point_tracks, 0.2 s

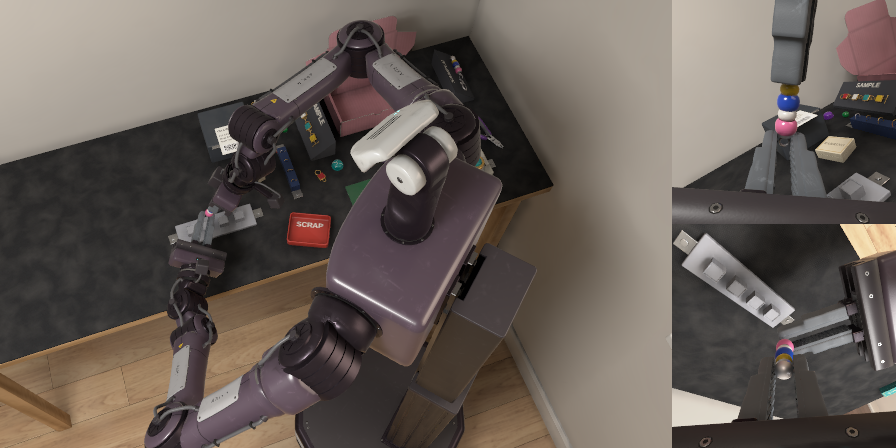R -258 -44 1486, -48 36 80, -29 79 -53, 15. L -288 -12 1533, 11 -90 42, 88 28 38, 11. Base. Camera 1521, 2 -45 -90
0: (235.8, 180.0, 1.390)
1: (218.3, 196.4, 1.495)
2: (212.1, 209.0, 1.476)
10: (194.7, 267.9, 1.483)
11: (211.7, 219.6, 1.539)
12: (198.5, 215.7, 1.527)
base: (0.000, 0.000, 0.000)

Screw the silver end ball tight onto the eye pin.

0: (235.8, 180.0, 1.390)
1: (219.2, 194.8, 1.497)
2: (211.2, 211.0, 1.474)
10: (194.7, 267.8, 1.483)
11: (209.4, 218.8, 1.537)
12: (200.8, 216.2, 1.529)
